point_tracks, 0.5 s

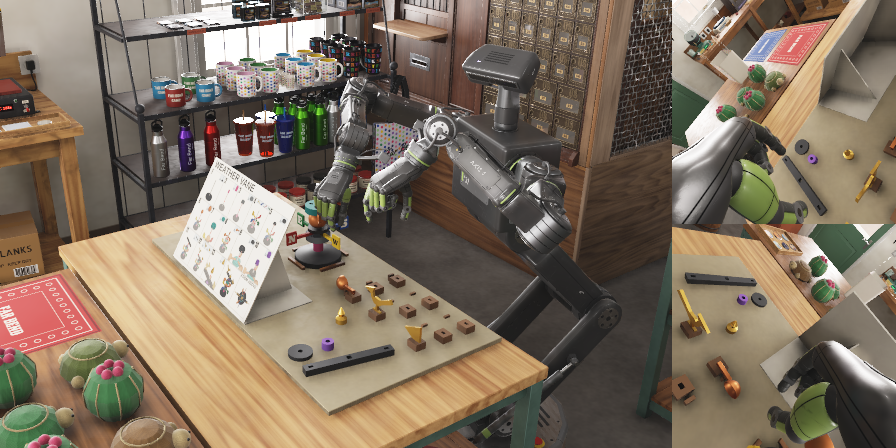R 2 0 1953, 1 90 43, -55 37 -75, 9, tips 15 30 124, 16 64 125, 6 44 75, -10 40 66, -21 39 59. L 110 -18 1669, 0 90 43, 99 -6 12, 39, tips 15 -9 124, 15 -84 126, 6 -44 74, -10 -40 66, -21 -39 60. Base. Camera 1008, 0 -91 -42
0: (335.5, 179.1, 1.901)
1: (339.0, 220.9, 1.964)
2: (332.7, 225.2, 1.942)
3: (0.015, 0.030, 0.124)
4: (0.016, 0.064, 0.125)
5: (0.006, 0.044, 0.075)
6: (-0.010, 0.040, 0.066)
7: (-0.021, 0.039, 0.059)
10: (387.4, 162.9, 1.618)
11: (399.4, 214.0, 1.673)
12: (372.4, 215.8, 1.666)
13: (0.015, -0.009, 0.124)
14: (0.015, -0.084, 0.126)
15: (0.006, -0.044, 0.074)
16: (-0.010, -0.040, 0.066)
17: (-0.021, -0.039, 0.060)
base: (0.000, 0.000, 0.000)

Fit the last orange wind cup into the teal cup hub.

0: (344.6, 214.7, 1.875)
1: (350.7, 257.7, 1.929)
2: (341.2, 261.0, 1.914)
3: (0.015, 0.029, 0.124)
4: (0.015, 0.064, 0.125)
6: (-0.011, 0.040, 0.066)
10: (387.4, 163.2, 1.617)
11: (399.5, 214.3, 1.673)
12: (372.5, 216.1, 1.665)
13: (0.016, -0.009, 0.125)
